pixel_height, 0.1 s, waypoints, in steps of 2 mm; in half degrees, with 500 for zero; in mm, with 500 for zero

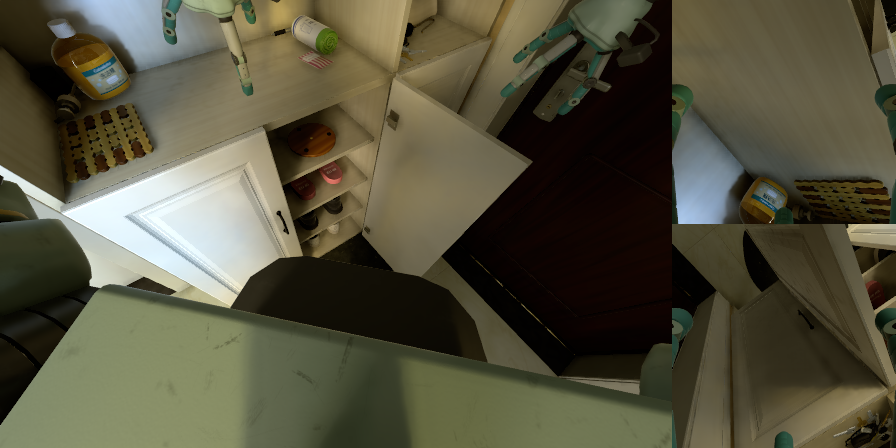R 385 260 474, -27 95 15, -83 -31 47, 142, tips 0 -82 146, 71 41 147, -71 41 147. L -195 196 476, -25 89 39, 49 46 -74, 142, tips 0 82 147, 71 -41 147, -71 -41 147. Camera 1356, 0 86 51, 100 0 0

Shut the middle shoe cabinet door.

R515119507500500499500i499499500m500500500 L223045580499499499500t500499500i500501500m500500500
